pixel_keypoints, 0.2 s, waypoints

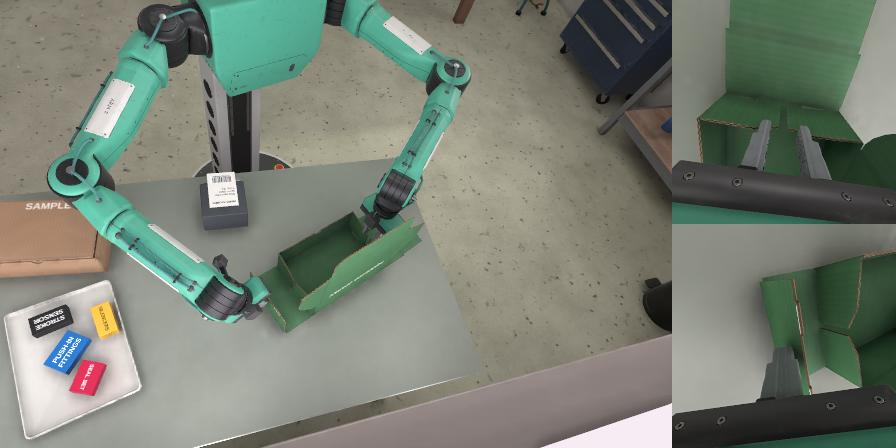R -184 190 1022, 22 21 95, 78 -63 -4, 0. L 97 29 1155, -22 54 81, 59 74 -33, 29. Base. Camera 1058, 17 -50 -85

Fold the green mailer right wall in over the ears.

R401619516424620515434606509 L546482513539530511527506513 B500500500
